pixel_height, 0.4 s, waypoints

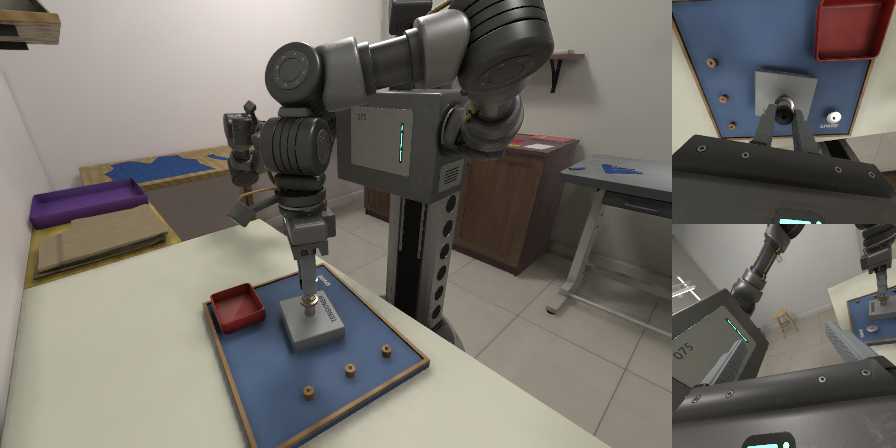R -92 147 808, 81 7 -58, -58 28 -77, 110. L -52 288 413, 0 100 0, -27 0 96, 24. Camera 388, -1 42 91, 100 3 0

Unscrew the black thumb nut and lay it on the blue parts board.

R300141242500499500500 L307279101500390500492
